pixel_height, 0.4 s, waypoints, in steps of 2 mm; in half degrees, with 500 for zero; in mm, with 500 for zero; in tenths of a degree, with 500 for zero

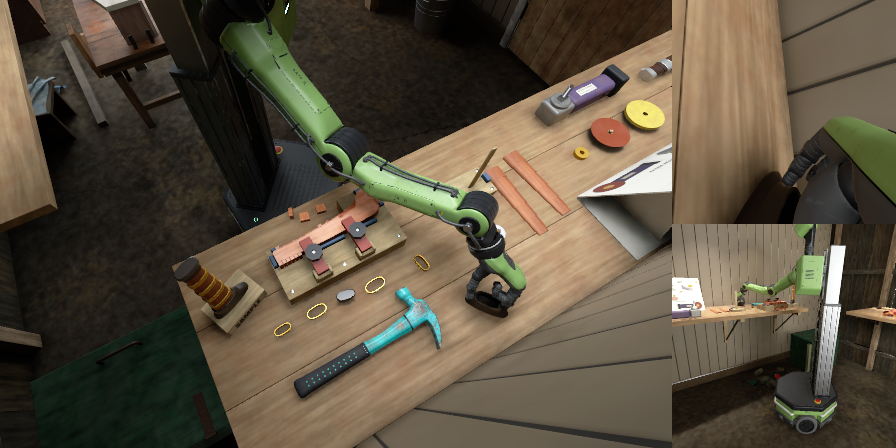R 320 767 188, -18 85 -49, 96 3 -29, 39, tips 15 10 124, 15 83 126, 7 44 69, -10 41 61. Base. Camera 1623, -1 90 43, 100 1 0

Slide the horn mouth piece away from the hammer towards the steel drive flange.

R490300428486484503485t500503500i500496500m500500500r500500501 B500500500
